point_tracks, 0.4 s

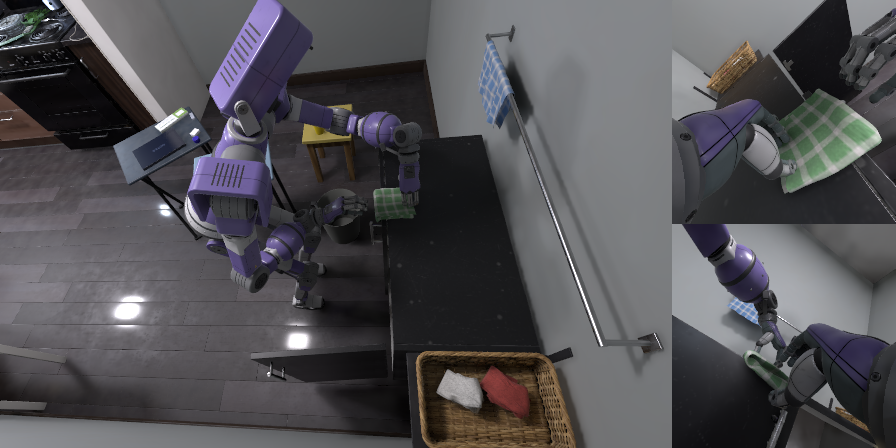R 93 -58 1148, 98 10 19, 21 -51 -83, 50, tips 15 14 124, 21 79 125, 4 79 125, -12 80 122. L 248 -93 1118, 21 51 84, 4 -86 51, 30, tips 15 -24 124, 21 -69 126, 4 -69 125, -13 -70 122. Base. Camera 1750, -15 -52 -84
0: (328.2, 203.2, 1.126)
1: (358.2, 212.1, 1.177)
2: (363.6, 201.4, 1.119)
3: (0.015, 0.014, 0.124)
4: (0.021, 0.079, 0.125)
5: (0.004, 0.079, 0.125)
6: (-0.012, 0.080, 0.122)
10: (404.5, 174.9, 1.018)
11: (404.8, 190.9, 1.131)
12: (405.8, 202.4, 1.106)
13: (0.015, -0.024, 0.124)
14: (0.021, -0.069, 0.126)
15: (0.004, -0.069, 0.125)
16: (-0.013, -0.070, 0.122)
base: (0.000, 0.000, 0.000)

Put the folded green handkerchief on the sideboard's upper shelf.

0: (338.4, 199.5, 1.130)
1: (367.8, 209.6, 1.179)
2: (373.7, 199.2, 1.120)
4: (0.021, 0.079, 0.126)
5: (0.004, 0.079, 0.126)
6: (-0.013, 0.080, 0.122)
10: (404.5, 175.2, 1.019)
11: (404.8, 191.0, 1.132)
12: (405.9, 202.7, 1.106)
14: (0.021, -0.071, 0.125)
